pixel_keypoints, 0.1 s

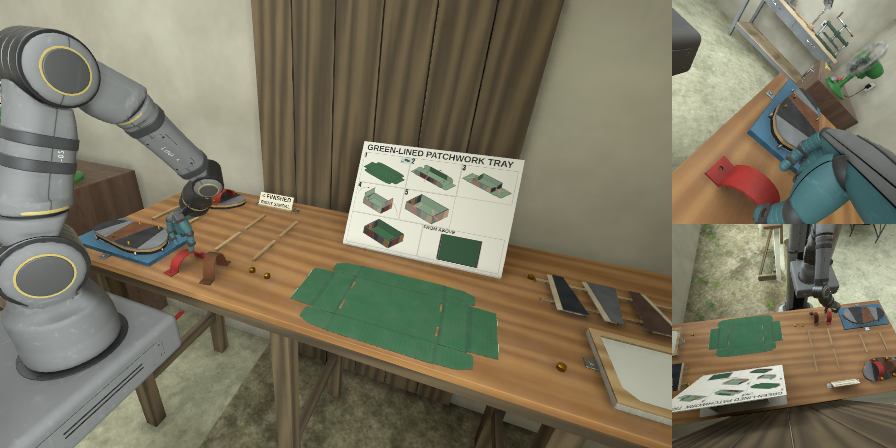R -377 50 825, -3 89 45, -87 -25 43, 27, tips 13 12 105, 13 67 105, 5 36 62. Base. Camera 486, 3 -89 -45

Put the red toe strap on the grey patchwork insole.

R339462500356535498340526502t500500500i500500500m500500500 B500500500
